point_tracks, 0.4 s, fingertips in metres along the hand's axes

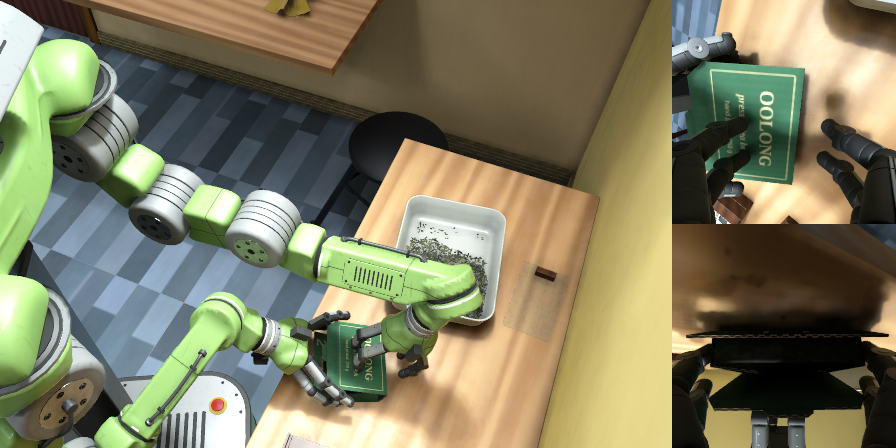R 9 247 1182, 79 36 50, -2 -79 61, 126, tips 19 -69 144, 18 76 143, -18 84 142, -18 -82 142. L 81 243 1170, -37 56 74, 93 19 32, 70, tips 18 43 147, 18 -43 146, -18 -42 147, -18 43 147. Base. Camera 1907, 0 -60 -80
0: (285.1, 342.2, 1.123)
1: (341.4, 398.9, 1.138)
2: (339.2, 324.2, 1.227)
3 thumb: (0.019, -0.069, 0.144)
4 index: (0.018, 0.076, 0.143)
5 middle: (-0.018, 0.084, 0.142)
6 ring: (-0.018, -0.082, 0.142)
10: (410.7, 329.4, 1.081)
11: (402.9, 362.3, 1.185)
12: (357.1, 356.2, 1.156)
13 thumb: (0.018, 0.043, 0.147)
14 index: (0.018, -0.043, 0.146)
15 middle: (-0.018, -0.042, 0.147)
16 ring: (-0.018, 0.043, 0.147)
base: (0.000, 0.000, 0.000)

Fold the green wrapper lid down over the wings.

0: (298.8, 341.1, 1.124)
1: (355.4, 397.4, 1.138)
2: (351.3, 323.8, 1.229)
3 thumb: (0.019, -0.067, 0.145)
4 index: (0.018, 0.075, 0.144)
10: (410.9, 329.9, 1.081)
11: (403.4, 362.7, 1.185)
12: (357.4, 356.6, 1.156)
13 thumb: (0.018, 0.044, 0.146)
14 index: (0.018, -0.042, 0.146)
15 middle: (-0.018, -0.043, 0.147)
